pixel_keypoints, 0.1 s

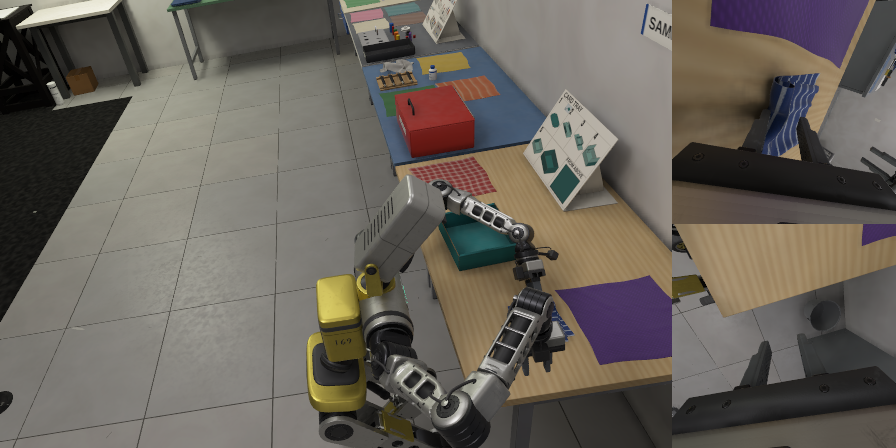R 456 327 1207, 24 78 58, 97 -21 -12, 36. L 582 230 1527, 16 97 -20, -5 -19 -98, 37. Base. Camera 2006, -15 -79 -59

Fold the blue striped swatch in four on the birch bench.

L690556502702616504696618499 B500500500
